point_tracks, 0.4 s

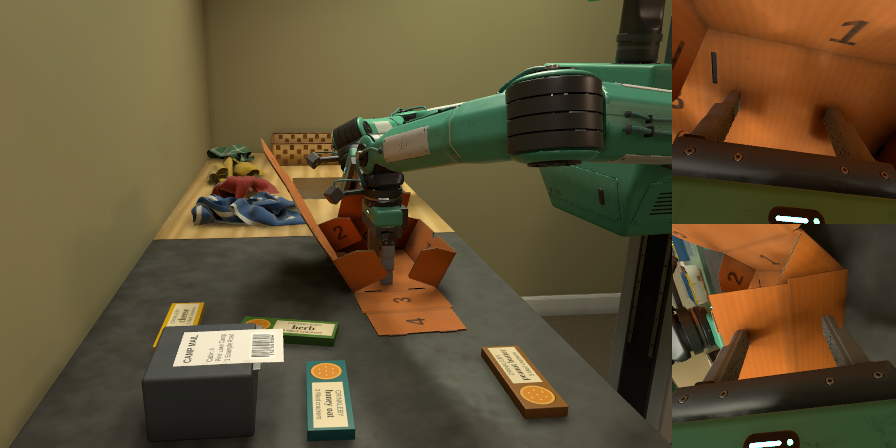R 48 -27 1133, 5 80 -60, -17 60 78, 79. L 79 79 1029, -1 96 28, -16 -28 95, 90. Base. Camera 382, 0 -96 -28
0: (354.7, 165.5, 1.205)
1: (364.6, 193.7, 1.094)
2: (354.2, 224.5, 1.172)
10: (380.8, 202.6, 0.996)
11: (372.0, 256.7, 1.081)
12: (386.3, 277.9, 0.977)
base: (0.000, 0.000, 0.000)

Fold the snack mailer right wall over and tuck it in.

0: (355.1, 165.6, 1.206)
1: (365.0, 194.0, 1.095)
2: (354.7, 224.6, 1.172)
10: (384.5, 182.5, 0.979)
11: (382.0, 239.0, 1.065)
12: (382.6, 258.8, 0.959)
base: (0.000, 0.000, 0.001)
